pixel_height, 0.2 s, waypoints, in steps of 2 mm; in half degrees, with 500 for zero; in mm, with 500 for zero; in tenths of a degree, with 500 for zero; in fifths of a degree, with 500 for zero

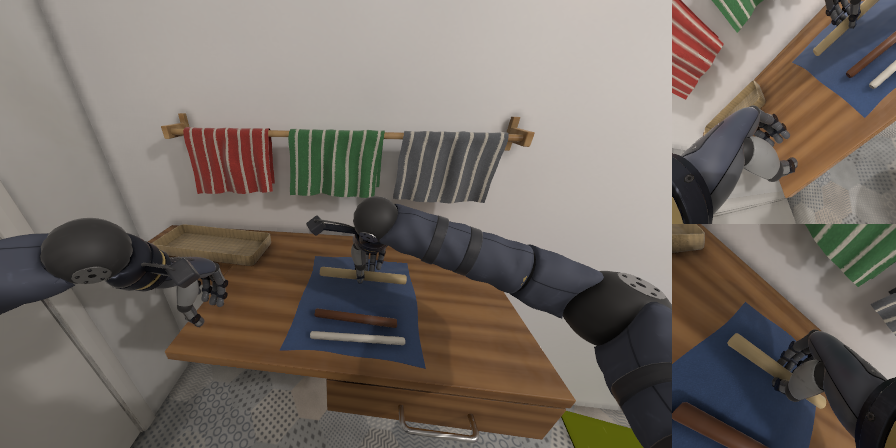R 57 375 461, 0 100 0, 8 0 100, 17, tips 15 30 125, 20 62 125, 3 62 125, -13 61 122, -27 58 109. L -234 353 330, 0 100 0, -26 0 -97, 32, tips 15 -23 124, 21 -70 125, 4 -71 125, -13 -71 122, -28 -73 110. Base. Head 5 28. Camera 1225, 0 47 88, 100 0 0

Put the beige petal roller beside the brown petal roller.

R357281425499500500485t500518494i500489497m500497499r500497499l500501500 L207308436500500500499t500500500i500500500m500500500r500501500l500500500
